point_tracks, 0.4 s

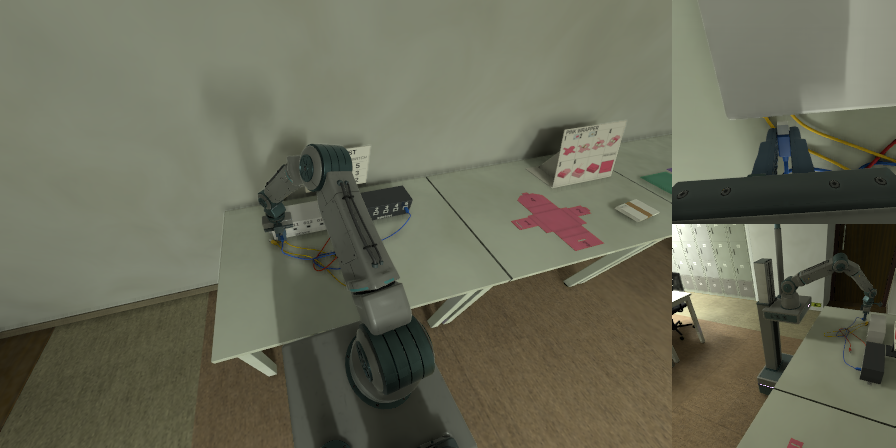R -228 56 945, -1 67 74, 97 -18 17, 12. Base. Camera 813, 0 -65 -76
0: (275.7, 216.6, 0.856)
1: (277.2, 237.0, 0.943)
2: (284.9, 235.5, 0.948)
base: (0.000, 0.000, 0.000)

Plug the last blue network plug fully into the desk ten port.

0: (276.2, 215.3, 0.873)
1: (279.0, 235.7, 0.958)
2: (283.7, 234.8, 0.962)
